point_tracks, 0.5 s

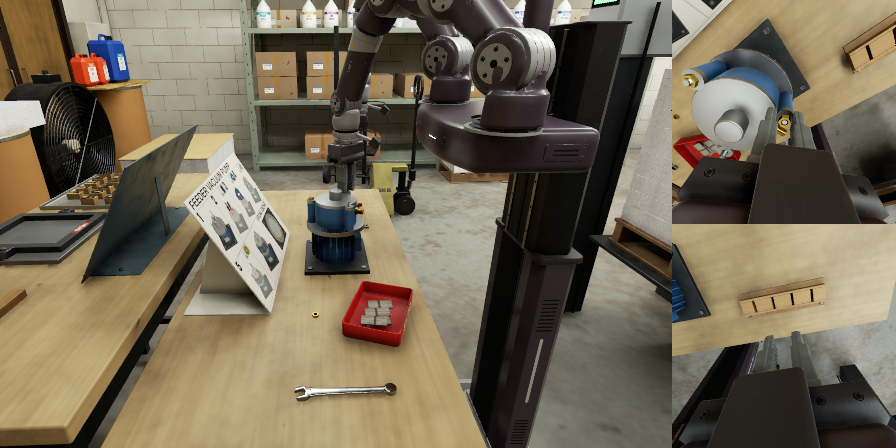R 68 -241 1314, 0 92 40, -3 -40 92, 20. L 28 -102 1097, 1 92 39, 68 -29 67, 20. Base. Camera 534, -1 -92 -40
0: (356.4, 112.4, 1.266)
1: (356.1, 151.3, 1.295)
2: (355.2, 148.5, 1.332)
10: (345.0, 142.1, 1.050)
11: (349.9, 184.1, 1.110)
12: (340.2, 187.5, 1.084)
base: (0.000, 0.000, 0.000)

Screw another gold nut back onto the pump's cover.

0: (356.4, 112.4, 1.266)
1: (356.2, 151.3, 1.295)
2: (355.2, 148.5, 1.332)
10: (345.2, 142.0, 1.049)
11: (342.6, 183.6, 1.114)
12: (347.4, 187.8, 1.079)
